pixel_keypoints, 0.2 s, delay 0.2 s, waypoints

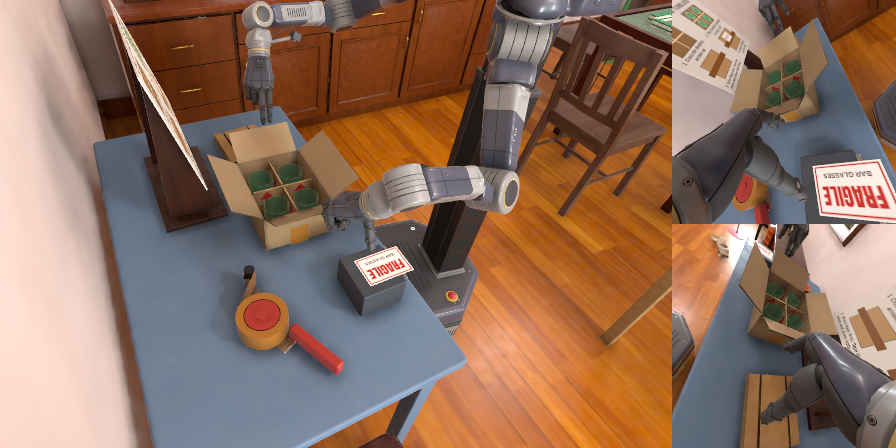R -197 -331 1221, -6 69 72, 10 72 -69, 96, tips 15 -12 123, 23 102 126, 6 106 126, -10 40 66, -21 39 60. L 30 16 908, -6 69 72, 72 53 -45, 96, tips 15 12 123, 24 -106 124, 7 -106 125, -10 -40 66, -21 -39 59. Base. Camera 825, 7 -69 -72

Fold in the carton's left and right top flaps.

R431273486434317488434351487t500499500i501504499m500500500r500500500l500500499 L513436519528520519488478516t500500500i500501500m499500500r500500500l500500498
